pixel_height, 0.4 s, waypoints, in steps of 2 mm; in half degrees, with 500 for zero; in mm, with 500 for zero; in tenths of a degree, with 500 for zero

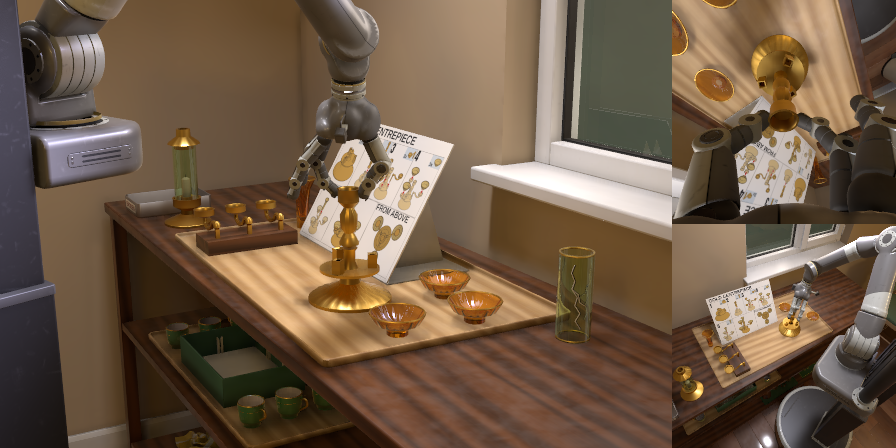R 17 373 1671, -1 98 22, -98 -5 20, 31, tips 0 -29 175, 30 95 176, 0 25 177, -30 94 176. Base. Camera 1374, 0 26 97, 100 1 0

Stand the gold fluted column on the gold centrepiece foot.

R347187499500506500486t500525491i500500500m500461482 B500500500
